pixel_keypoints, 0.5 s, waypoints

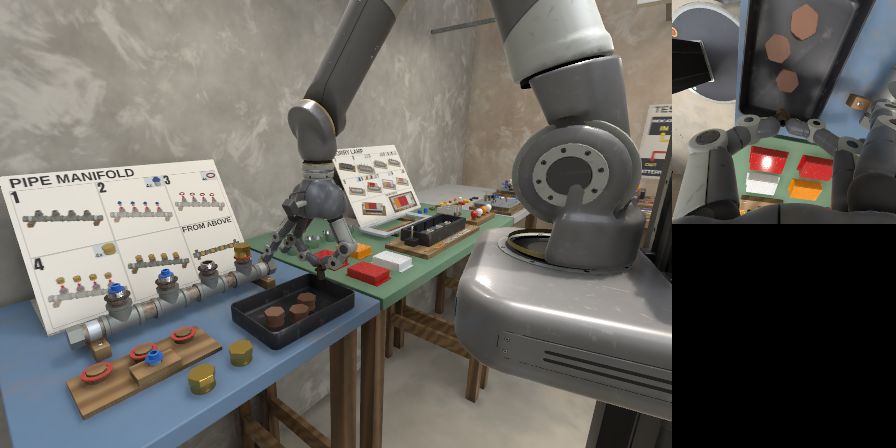R -33 82 696, 0 96 27, -85 -14 51, 7, tips 0 -17 158, 30 115 165, 0 13 160, -30 116 164. Base. Camera 1199, -1 -96 -27

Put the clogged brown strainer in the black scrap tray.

R485505517489591519481587515t500501499i500500500m500498499r500502498 B500500500
